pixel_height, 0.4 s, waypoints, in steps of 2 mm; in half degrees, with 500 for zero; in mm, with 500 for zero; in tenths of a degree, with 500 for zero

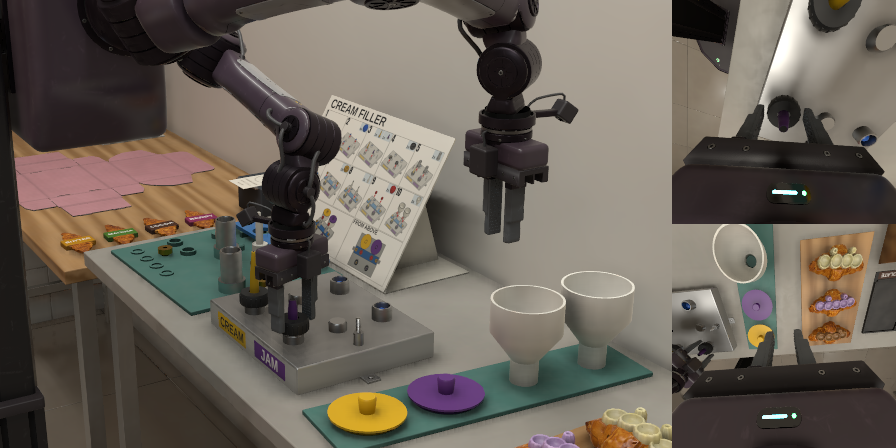R 209 468 1320, 0 100 0, 51 0 -86, 28. L -68 679 1518, 0 100 0, 67 0 74, 56. Base. Camera 1613, 0 33 94, 100 1 0

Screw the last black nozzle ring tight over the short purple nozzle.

R501227572500501500500 L292317467500500500483 B500500500
